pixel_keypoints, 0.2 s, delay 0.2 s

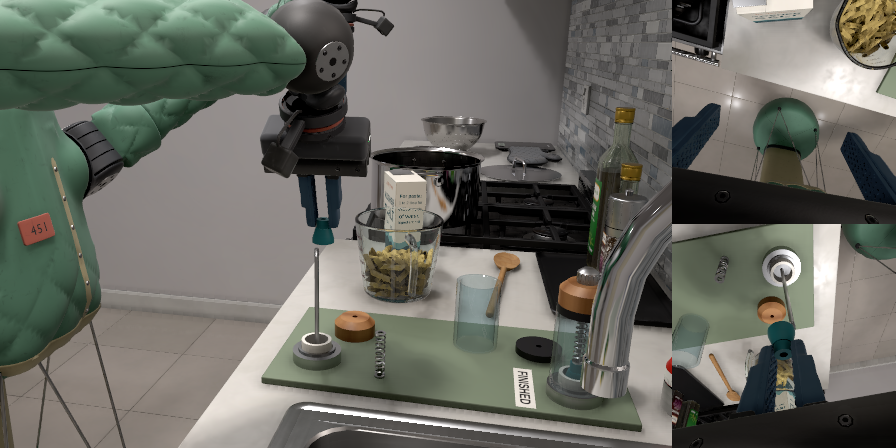R -15 -11 744, 6 76 65, -99 -5 15, 15. L -1 -211 1123, -1 96 28, -16 27 -95, 110. Camera 1311, 1 -96 -28

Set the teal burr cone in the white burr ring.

R473360524493490522470487520 L499214500492326500504315500
